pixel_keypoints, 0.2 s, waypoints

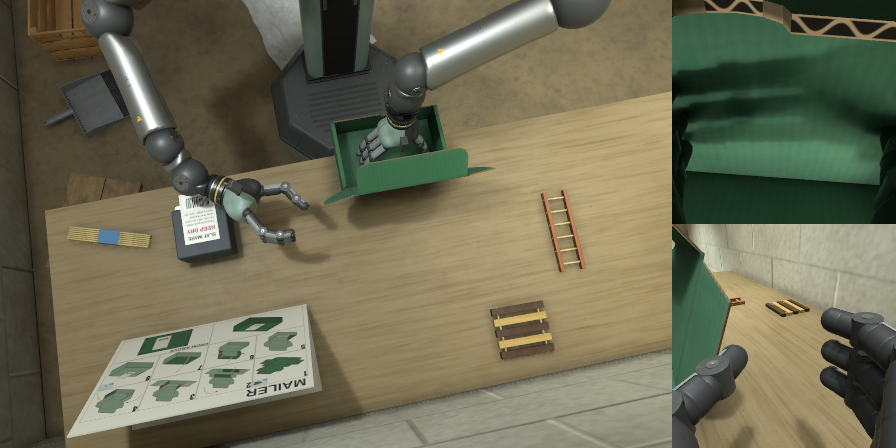R -85 -9 1006, 93 37 -7, -37 88 -28, 50, tips 0 -35 145, 23 33 147, 0 33 146, -23 33 147. L 137 -165 1186, 0 39 92, 99 -15 6, 126, tips 0 78 144, 23 -77 146, 0 -74 147, -23 -74 147. Base. Camera 2009, 0 -20 -98

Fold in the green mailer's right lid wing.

R409456512467477512451522526t500500500i500500500m500499500r500501500 L562355509585390508528404508t500495502i500509503m500500500r500500500 B500500500
